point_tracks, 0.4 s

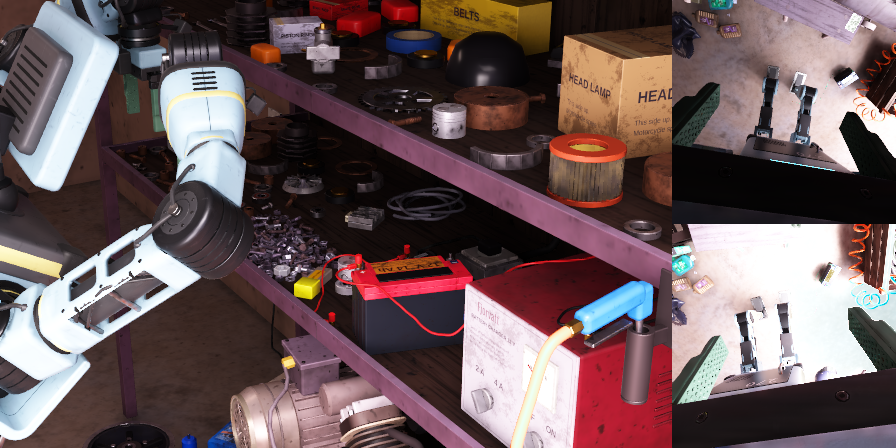R -193 -40 1637, 1 92 38, 50 33 -80, 110. L -316 -182 1866, 1 92 38, 50 33 -80, 110. Camera 977, -1 -92 -38
0: (198.1, 116.7, 1.591)
1: (185.3, 182.3, 1.689)
2: (221.7, 209.7, 1.585)
10: (139.6, 42.7, 1.820)
11: (160.0, 123.6, 1.814)
12: (131.2, 104.3, 1.918)

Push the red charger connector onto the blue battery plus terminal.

0: (198.9, 122.6, 1.595)
1: (186.0, 187.6, 1.693)
2: (222.4, 215.3, 1.589)
10: (140.9, 48.1, 1.824)
11: (161.2, 128.9, 1.818)
12: (132.4, 109.3, 1.922)
